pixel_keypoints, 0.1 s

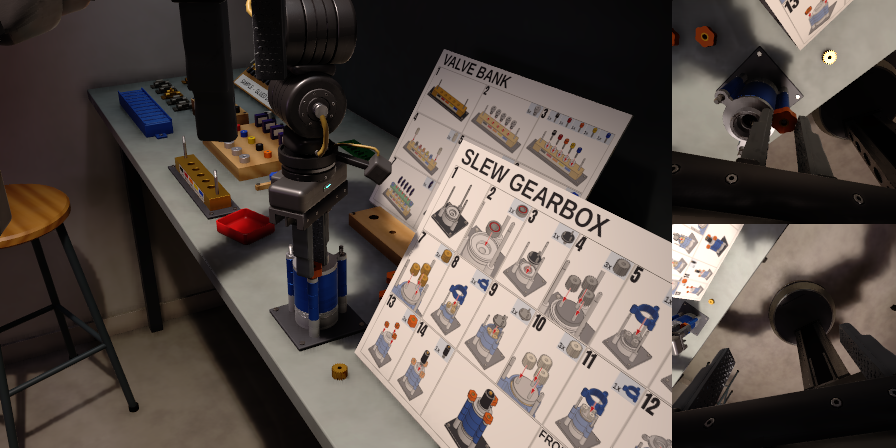R -54 -84 434, 1 89 46, -16 45 -88, 110. L -30 46 892, 2 89 46, -47 41 -78, 25. Camera 567, -1 -89 -46

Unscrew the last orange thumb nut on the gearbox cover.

R395075501436254500377345501 L472422500475559510475548490
